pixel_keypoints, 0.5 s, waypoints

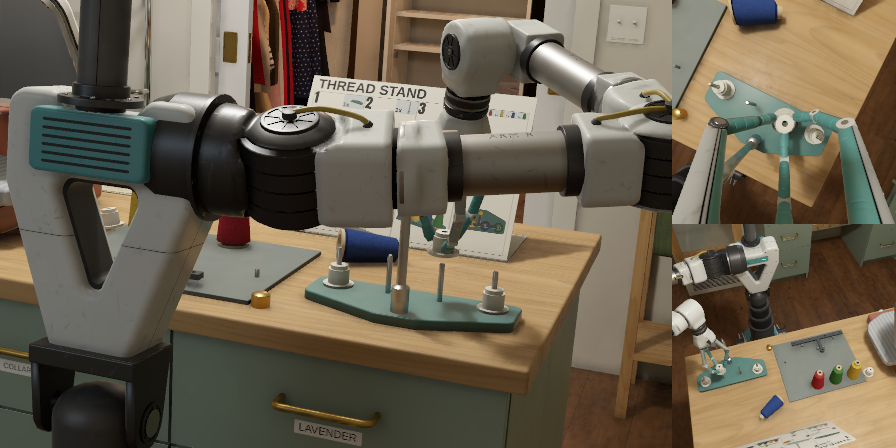R 154 20 1582, -9 84 54, 91 29 -31, 26, tips 0 -19 199, 18 10 200, -15 9 199. Base. Camera 1414, 6 -97 -25

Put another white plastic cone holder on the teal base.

R618417501596521499616530502t500507498i488493495m508497498 B500500500
